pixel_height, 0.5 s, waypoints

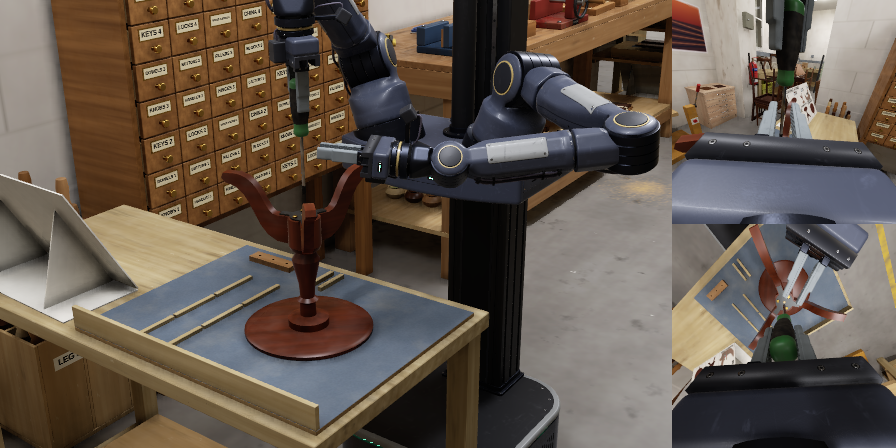R -77 389 1560, 1 100 1, 36 1 -93, 29. L -34 477 1553, -98 -9 18, 18 1 98, 19. Base. Camera 848, -1 37 93, 100 3 0

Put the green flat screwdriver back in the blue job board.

R296099464500408500472 L321149373503500508500 B500500500
